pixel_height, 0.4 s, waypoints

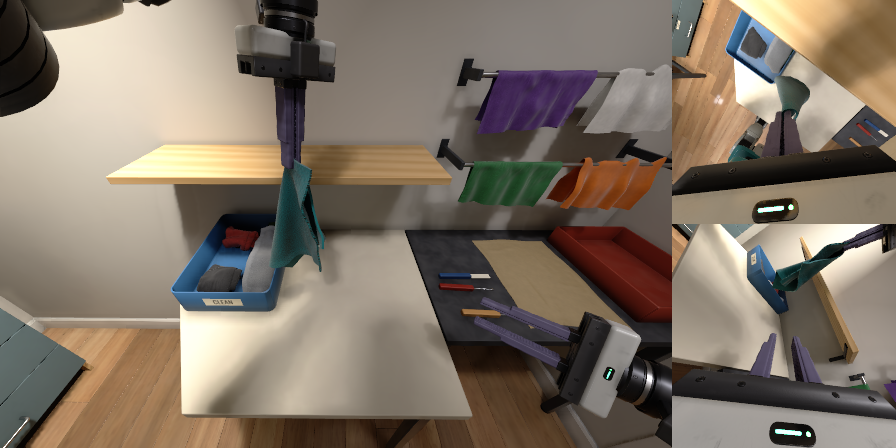R 283 393 232, -72 18 66, 25 -83 50, 29. L -77 148 372, -10 99 -5, 73 11 67, 3. Base. Head 0 38. Camera 576, 0 61 79, 100 0 0

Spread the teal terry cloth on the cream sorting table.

R484312183499500499500 L293162422503474495499
